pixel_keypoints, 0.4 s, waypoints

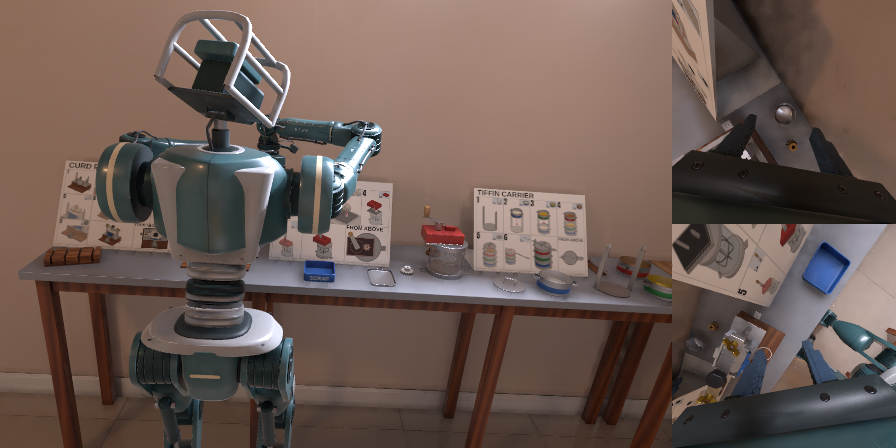R -214 -102 1440, -7 94 34, 70 29 -65, 50. L -450 -88 1648, -33 77 54, 67 -21 71, 75. Base. Camera 690, 8 -93 -35

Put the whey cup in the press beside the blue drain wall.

R432394500425446500439454500 L381462530386496528364504529 B500500500
